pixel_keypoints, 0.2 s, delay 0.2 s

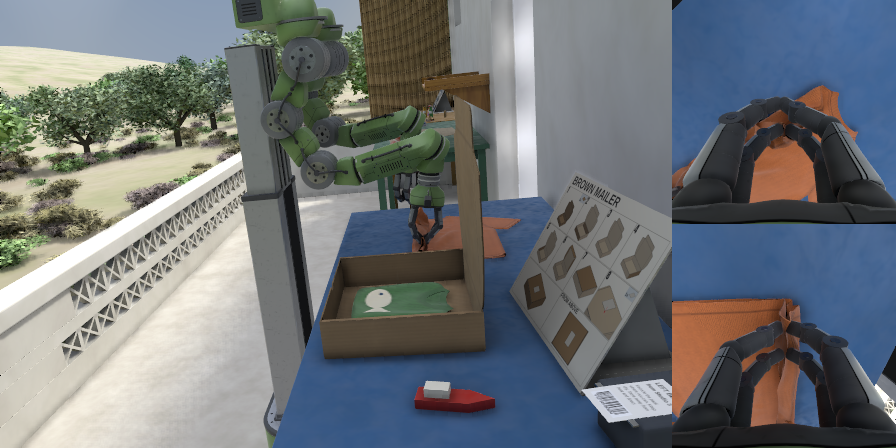R 243 36 1589, -4 96 28, -99 -7 10, 0, tips 18 -7 147, 18 8 148, -18 8 148, -18 -7 147. L 233 -84 1871, 0 93 36, 65 -27 71, 0, tips 19 0 146, 18 -9 147, -18 -7 148, -18 8 148. Base. Camera 544, -12 -96 -26

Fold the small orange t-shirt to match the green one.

R597459500594521500587521500t500529481i500458470m500458470r500540471 L584412496580462500577464500t500473481i500541471m500543468r500458470 B500500500
